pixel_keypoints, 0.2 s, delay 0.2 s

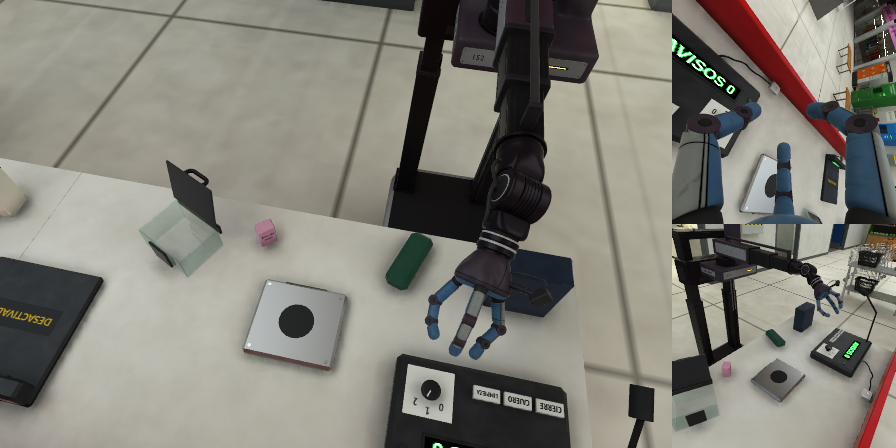R 186 184 683, -40 92 0, -89 -39 -26, 60, tips 0 -38 147, 33 19 146, -33 19 146. Camera 952, 0 -57 -82

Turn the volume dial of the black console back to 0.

R640590556632701556590677556t500500500i500500500m500500500
